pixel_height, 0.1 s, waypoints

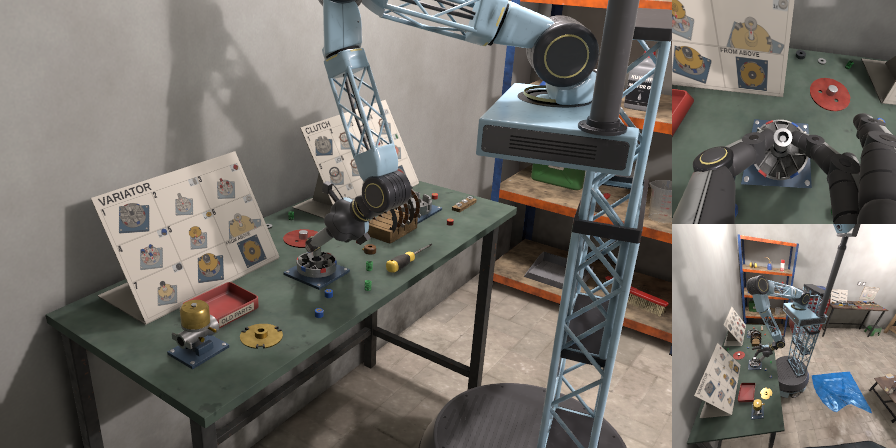R -42 741 1510, -55 68 48, 62 -5 78, 18, tips 0 -24 175, 30 98 175, 0 18 178, -30 95 176. Camera 832, 0 42 91, 100 0 0

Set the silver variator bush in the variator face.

R318244081500500500486t500510497i500500500m500484493
